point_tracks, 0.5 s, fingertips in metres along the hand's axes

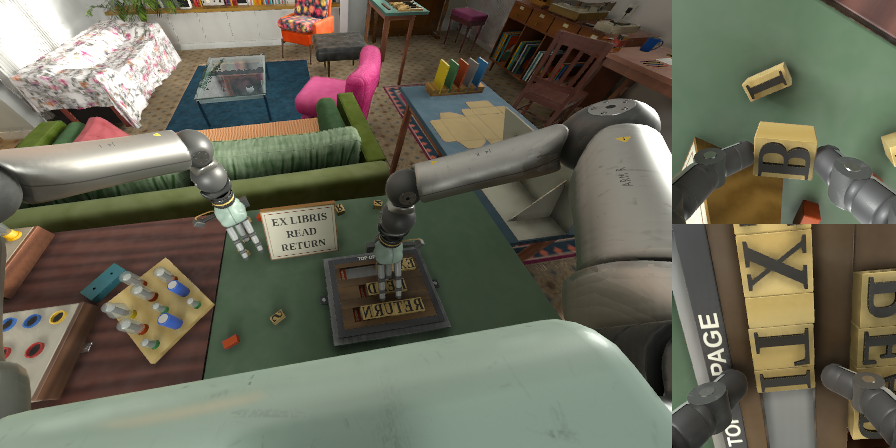R 137 127 684, 0 60 80, 14 79 -60, 45, tips 0 -32 145, 23 99 133, 0 30 147, -23 99 133. L -296 27 717, 2 60 80, -53 -67 52, 33, tips 0 27 145, 23 -93 137, 0 -24 147, -23 -93 137. Base. Head -9 54. Camera 685, 0 -58 -81
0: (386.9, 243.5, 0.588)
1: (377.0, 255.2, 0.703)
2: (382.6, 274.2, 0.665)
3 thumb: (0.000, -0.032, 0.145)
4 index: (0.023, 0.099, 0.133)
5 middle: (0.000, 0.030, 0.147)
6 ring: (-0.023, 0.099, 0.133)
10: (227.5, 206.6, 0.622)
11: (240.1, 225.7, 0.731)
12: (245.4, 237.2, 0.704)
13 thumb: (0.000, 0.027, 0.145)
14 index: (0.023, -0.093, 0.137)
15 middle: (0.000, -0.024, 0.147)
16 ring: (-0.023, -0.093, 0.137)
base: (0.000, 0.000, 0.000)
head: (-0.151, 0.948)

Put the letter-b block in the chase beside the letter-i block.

0: (388.3, 234.2, 0.580)
1: (379.4, 246.9, 0.696)
2: (382.2, 266.7, 0.656)
3 thumb: (0.000, -0.034, 0.145)
4 index: (0.023, 0.103, 0.130)
5 middle: (0.000, 0.032, 0.147)
6 ring: (-0.023, 0.103, 0.130)
10: (253.7, 235.8, 0.555)
11: (265.1, 255.2, 0.659)
12: (268.3, 265.5, 0.637)
13 thumb: (0.000, 0.023, 0.144)
15 middle: (0.000, -0.019, 0.146)
